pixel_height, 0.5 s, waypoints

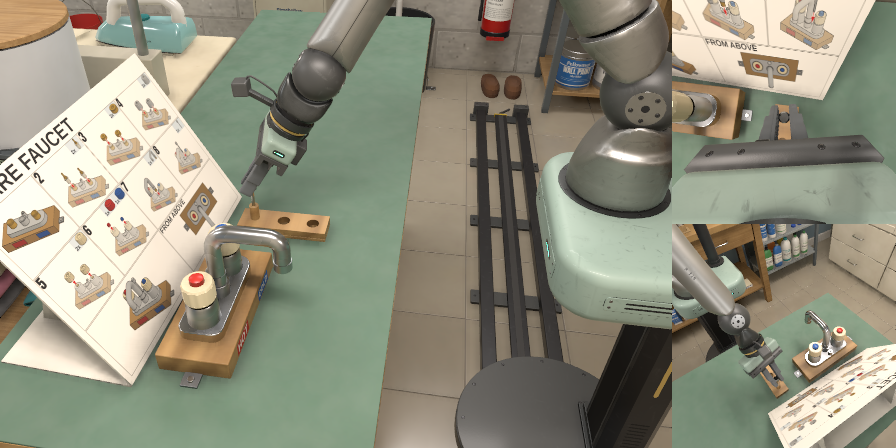R -148 556 804, -54 84 -2, -3 0 100, 14. Camera 644, -1 62 78, 100 1 0

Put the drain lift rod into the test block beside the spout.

R238139179500504500486
